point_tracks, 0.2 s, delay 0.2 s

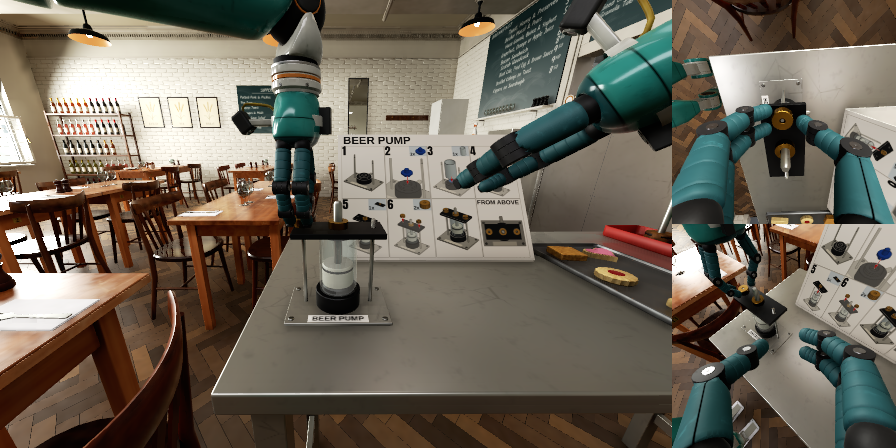R 151 -51 256, -54 40 74, 73 -20 65, 33, tips 0 -26 145, 12 24 146, -12 25 147. L -47 -18 345, 0 96 29, 11 -29 95, 26, tips 0 22 145, 12 -21 146, -12 -21 146. Base. Head 0 17. Camera 1084, 0 -96 -30
0: (651.1, 77.5, 0.168)
1: (469.9, 175.7, 0.239)
2: (487.7, 172.0, 0.274)
3: (0.000, -0.026, 0.145)
4: (0.012, 0.024, 0.146)
5: (-0.012, 0.025, 0.147)
10: (297.2, 118.1, 0.310)
11: (304.9, 206.7, 0.367)
12: (297.0, 214.7, 0.323)
13: (0.000, 0.022, 0.145)
14: (0.012, -0.021, 0.146)
15: (-0.012, -0.021, 0.146)
base: (0.000, 0.000, 0.000)
head: (-0.002, 0.299)

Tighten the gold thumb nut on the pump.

0: (651.1, 76.9, 0.168)
1: (469.8, 175.4, 0.239)
2: (487.6, 171.7, 0.273)
10: (296.8, 121.4, 0.311)
11: (292.3, 211.1, 0.357)
12: (309.8, 215.5, 0.333)
13: (0.000, 0.018, 0.145)
14: (0.012, -0.018, 0.146)
15: (-0.012, -0.018, 0.146)
